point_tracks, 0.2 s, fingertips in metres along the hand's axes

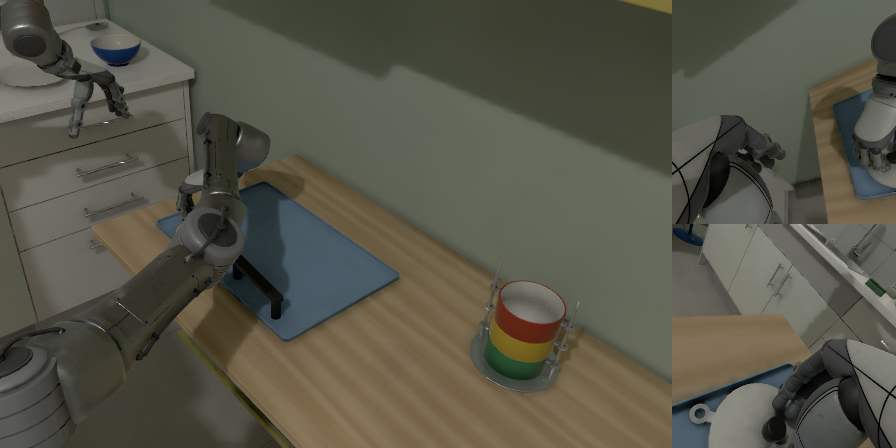R -301 -5 1387, -7 82 56, -96 -22 20, 31, tips 14 26 134, 25 73 135, 7 73 135, -11 73 131. L -467 -203 1236, -7 83 56, -45 48 -76, 104, tips 9 10 133, 25 -112 135, 6 -113 135, -11 -113 131. Base. Camera 830, 7 -82 -56
0: (196.6, 173.8, 1.320)
1: (210.1, 223.2, 1.382)
2: (189.1, 218.3, 1.392)
3 thumb: (0.014, 0.026, 0.134)
4 index: (0.025, 0.073, 0.135)
5 middle: (0.007, 0.073, 0.135)
6 ring: (-0.011, 0.073, 0.131)
10: (89.8, 61.8, 1.169)
11: (75.3, 132.0, 1.190)
12: (121.2, 109.9, 1.283)
13 thumb: (0.009, 0.010, 0.133)
14 index: (0.025, -0.112, 0.135)
15 middle: (0.006, -0.113, 0.135)
16 ring: (-0.011, -0.113, 0.131)
base: (0.000, 0.000, 0.000)

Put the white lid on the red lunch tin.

0: (196.9, 174.6, 1.321)
1: (209.1, 223.6, 1.384)
2: (190.9, 219.3, 1.393)
3 thumb: (0.015, 0.029, 0.134)
4 index: (0.025, 0.069, 0.135)
5 middle: (0.007, 0.068, 0.135)
6 ring: (-0.011, 0.068, 0.131)
10: (89.7, 61.7, 1.169)
11: (75.2, 132.0, 1.189)
12: (121.1, 109.9, 1.283)
